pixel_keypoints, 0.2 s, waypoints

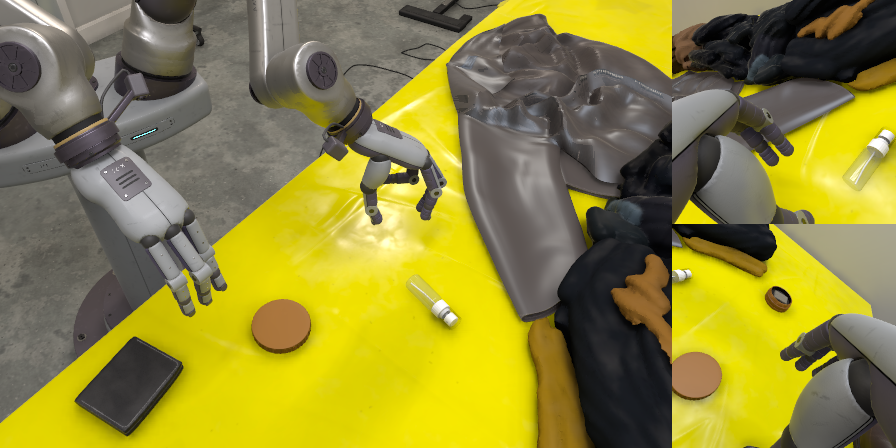R -189 42 639, 0 68 73, 77 47 -44, 106, tips 16 -12 136, 28 115 137, 6 116 138, -18 116 134. L 95 -18 802, 7 80 60, -98 16 -10, 55, tips 17 -16 137, 26 -87 138, 6 -87 137, -11 -30 88. Camera 684, 0 -68 -73

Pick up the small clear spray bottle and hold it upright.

R314440500307514500375593500 L571404491548522483597500495t500502500i500499500m500499500r500500500
